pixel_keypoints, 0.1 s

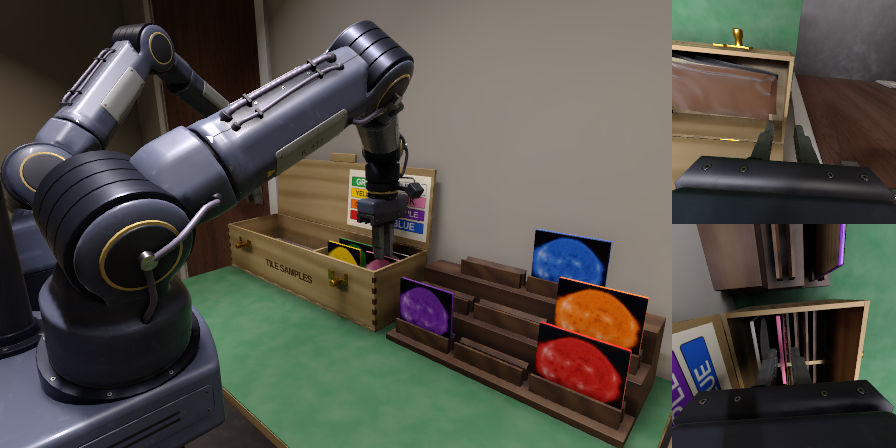R 102 60 876, 4 97 25, -73 20 -66, 18. L -239 -74 1193, 18 90 39, -69 -17 71, 28. Base. Camera 412, -3 -97 -25

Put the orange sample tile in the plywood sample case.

R548438487555518490541525484 L407402500 B500500500
